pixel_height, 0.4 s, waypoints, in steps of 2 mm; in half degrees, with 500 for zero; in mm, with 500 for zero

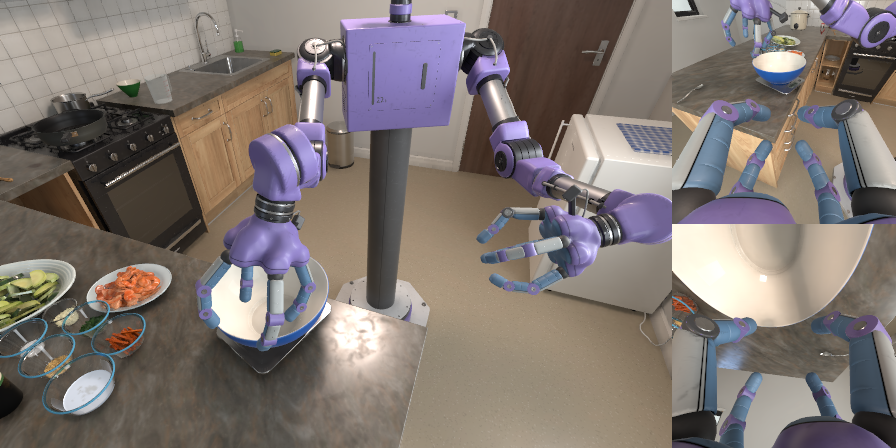R -155 479 374, -26 91 -32, 44 -19 -88, 110, tips 0 -65 179, 64 0 179, 0 65 179, -65 0 179. L 293 486 506, -94 34 2, -22 -67 71, 61, tips 0 40 179, 40 1 178, 0 -40 179, -40 0 178. Camera 1579, -2 61 79, 100 4 0

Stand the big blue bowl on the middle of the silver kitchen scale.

R307316536511508526501t500500500i501500500m500500500r500500500 L491256547i500500500m499500500r500500500
